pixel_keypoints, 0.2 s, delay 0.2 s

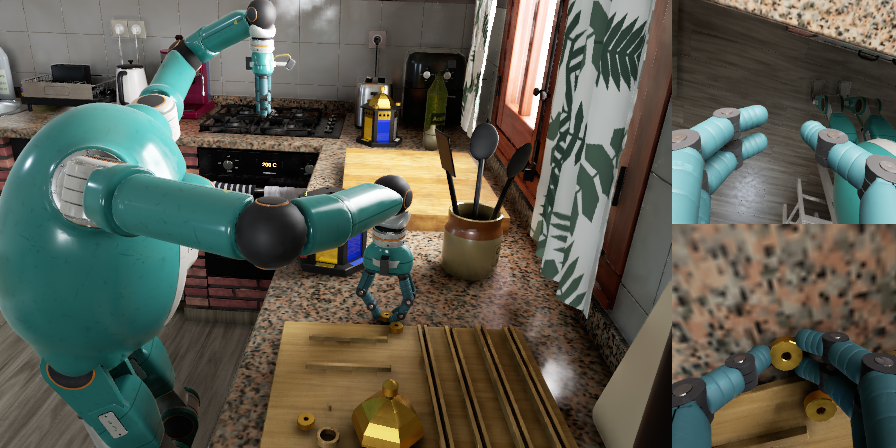R 94 166 1039, 0 92 39, 97 10 -23, 16, tips 0 -17 145, 12 16 146, -12 15 147. L -190 -301 1440, -3 92 40, 13 40 -91, 24, tips 0 21 146, 12 -20 146, -12 -20 147. Base. Camera 580, 3 -92 -40

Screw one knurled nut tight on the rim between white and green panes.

R548496508540581505552581511t500510496i500493498m500491497 L426258500427331502427326498t500500500i500500500m500501500 B500500500
